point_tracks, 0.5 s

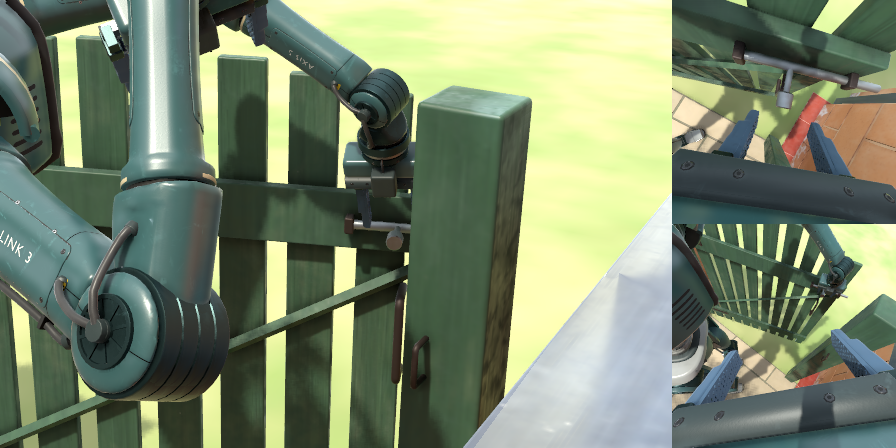R -128 -152 1007, -1 33 95, 91 -39 14, 110. L 79 -9 1577, 11 73 68, 98 1 -17, 60. Camera 1561, 3 -93 -36
0: (175.6, -16.8, 0.894)
1: (124.9, 80.4, 0.998)
2: (259.3, 27.5, 1.016)
10: (384.2, 150.7, 1.495)
11: (419.7, 216.8, 1.570)
12: (362.9, 216.2, 1.584)

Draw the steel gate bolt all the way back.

10: (387.7, 168.1, 1.527)
11: (417.5, 231.9, 1.603)
12: (369.5, 230.7, 1.615)
